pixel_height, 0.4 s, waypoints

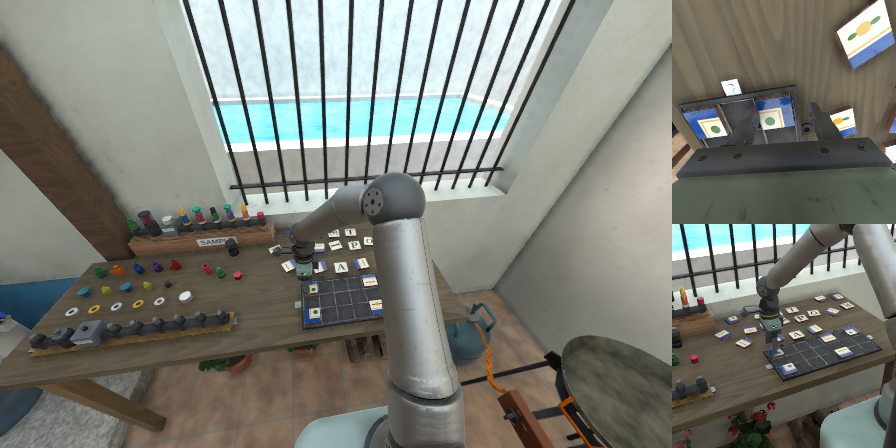R -104 664 503, -1 100 0, -6 0 100, 66. Camera 704, 0 63 78, 100 0 0

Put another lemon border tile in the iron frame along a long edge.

R289259050501561504500
